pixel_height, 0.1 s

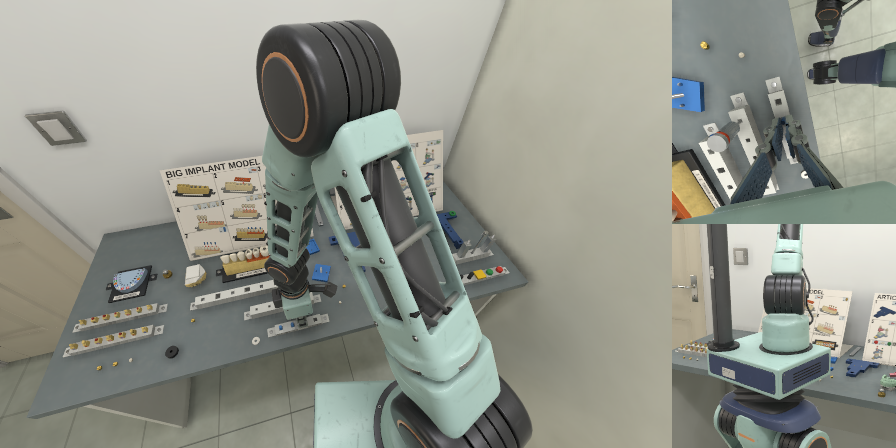R -92 705 289, 0 100 0, 26 0 -97, 7. Base. Camera 742, 0 74 67, 100 0 0

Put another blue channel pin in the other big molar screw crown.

R299314051500500500493 B500500500
